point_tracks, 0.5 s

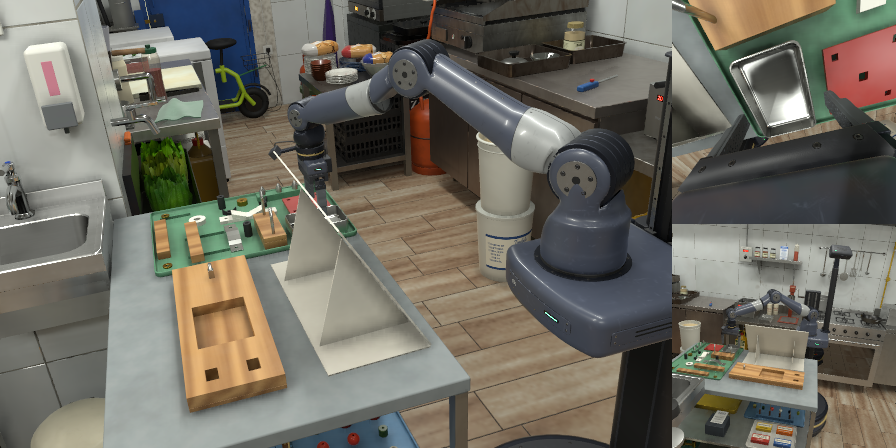R -48 -52 1556, 9 89 44, -28 -40 87, 110. Base. Camera 1556, -8 -90 -43
0: (310.3, 155.4, 1.504)
1: (322.3, 211.8, 1.500)
2: (308.8, 192.1, 1.613)
base: (0.000, 0.000, 0.000)

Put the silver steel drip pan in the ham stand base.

0: (309.8, 165.7, 1.507)
1: (321.8, 222.1, 1.503)
2: (308.4, 201.6, 1.616)
